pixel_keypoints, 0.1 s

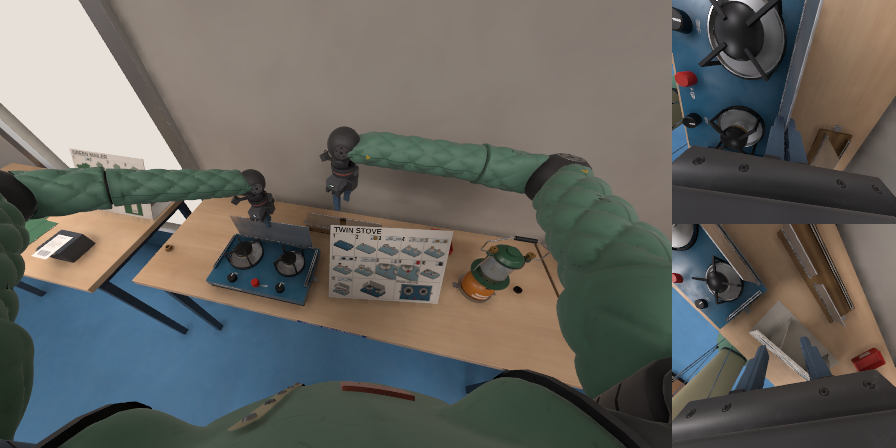R 20 -72 746, 0 66 76, 58 -61 54, 45. L -270 -1 902, 4 66 75, 22 -74 63, 3. Base. Head -4 49. Camera 858, 0 -65 -76

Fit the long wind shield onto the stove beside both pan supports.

R506422500 L425468504433498500432500508 B500500500
